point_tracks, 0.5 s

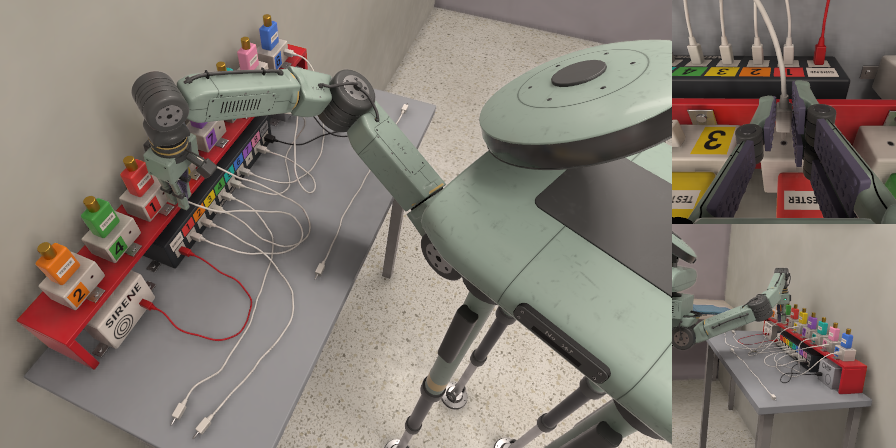R -307 -58 949, -14 54 83, -40 74 -55, 13. Base. Camera 894, 0 -60 -80
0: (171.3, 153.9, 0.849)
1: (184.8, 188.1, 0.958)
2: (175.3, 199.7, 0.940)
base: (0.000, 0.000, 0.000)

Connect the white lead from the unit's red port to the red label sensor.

0: (168.6, 153.0, 0.852)
1: (180.5, 189.9, 0.957)
2: (174.6, 196.9, 0.946)
